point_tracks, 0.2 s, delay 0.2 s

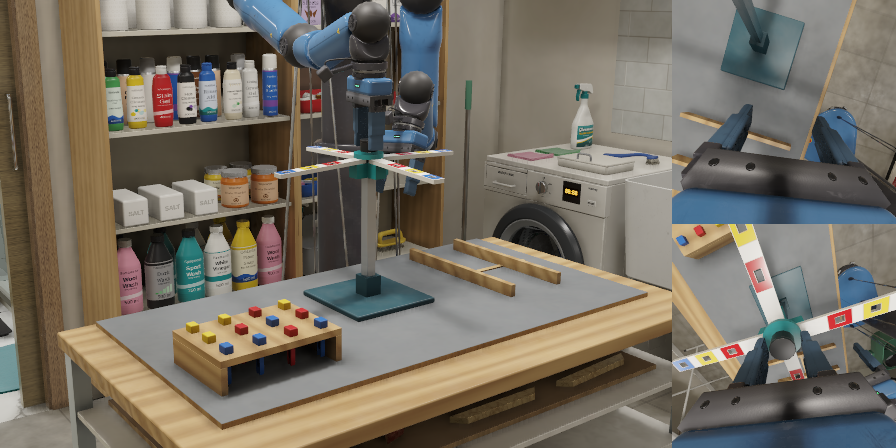R 63 -158 1704, 0 97 26, -45 -23 86, 46. L 125 -78 1916, -22 97 -8, -67 -10 73, 84. Base. Camera 612, 0 -97 -26
0: (368.2, 77.5, 1.673)
1: (376.1, 143.4, 1.676)
2: (359.5, 138.1, 1.732)
10: (404.9, 133.1, 1.925)
11: (375.8, 185.3, 1.954)
12: (410.8, 188.5, 1.877)
base: (0.000, 0.000, 0.000)

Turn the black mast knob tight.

0: (368.3, 77.7, 1.673)
1: (384.6, 141.5, 1.697)
2: (350.7, 140.3, 1.710)
10: (404.9, 133.1, 1.925)
11: (375.8, 185.3, 1.954)
12: (410.8, 188.6, 1.877)
